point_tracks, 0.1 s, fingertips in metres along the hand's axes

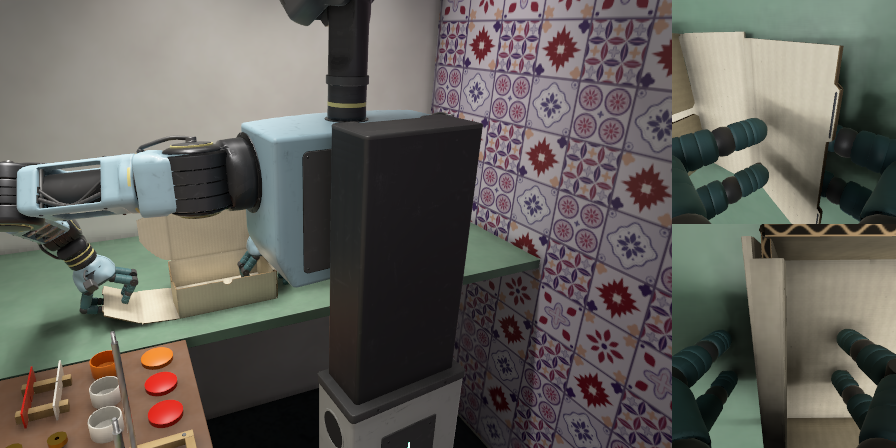R -179 142 1226, -2 93 37, -91 14 -39, 78, tips 19 -47 131, 19 47 131, -19 47 131, -19 -47 131. L -486 186 1093, 36 78 50, -84 51 -20, 21, tips 19 19 109, 19 -18 109, -19 -18 109, -19 19 110. Base. Camera 607, 1 -93 -37
0: (262.9, 235.6, 1.181)
1: (283.0, 275.5, 1.245)
2: (245.8, 282.5, 1.207)
3 thumb: (0.019, -0.047, 0.131)
4 index: (0.019, 0.047, 0.131)
5 middle: (-0.019, 0.047, 0.131)
6 ring: (-0.019, -0.047, 0.131)
10: (87.8, 265.7, 1.033)
11: (112.2, 309.8, 1.089)
12: (128.8, 299.9, 1.097)
13 thumb: (0.019, 0.019, 0.109)
14 index: (0.019, -0.018, 0.109)
15 middle: (-0.019, -0.018, 0.109)
16 ring: (-0.019, 0.019, 0.110)
base: (0.000, 0.000, 0.000)

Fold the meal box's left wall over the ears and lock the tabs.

0: (261.2, 240.2, 1.184)
1: (284.3, 278.4, 1.249)
2: (245.5, 287.4, 1.212)
4 index: (0.019, 0.052, 0.131)
5 middle: (-0.019, 0.050, 0.131)
6 ring: (-0.019, -0.047, 0.132)
10: (88.3, 262.6, 1.033)
11: (113.8, 306.5, 1.090)
12: (129.2, 297.2, 1.097)
13 thumb: (0.019, 0.021, 0.109)
14 index: (0.019, -0.013, 0.109)
15 middle: (-0.019, -0.013, 0.109)
16 ring: (-0.019, 0.014, 0.110)
